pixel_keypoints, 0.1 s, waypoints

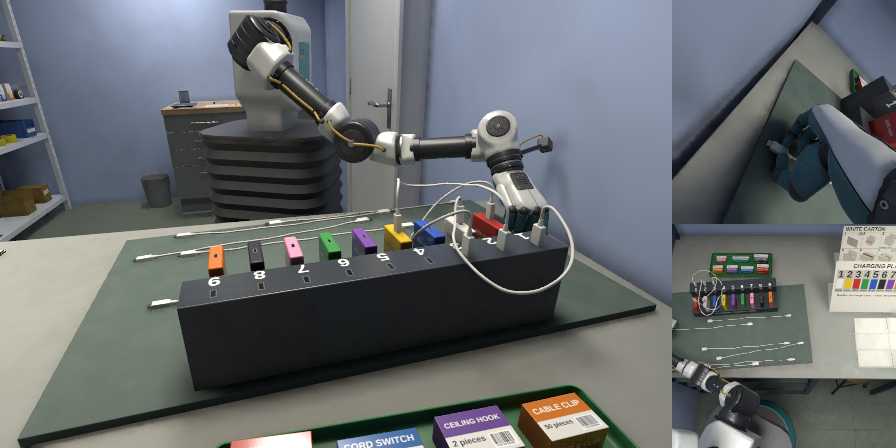R 364 35 767, 3 92 38, 21 37 -91, 1, tips 18 35 106, 18 57 108, 7 44 64, -10 41 57, -22 41 51. Base. Camera 347, -2 -92 -39

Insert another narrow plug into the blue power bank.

R695429493682516491687521498t500507496i501493496m500501499r500502499l500500500 B500500500
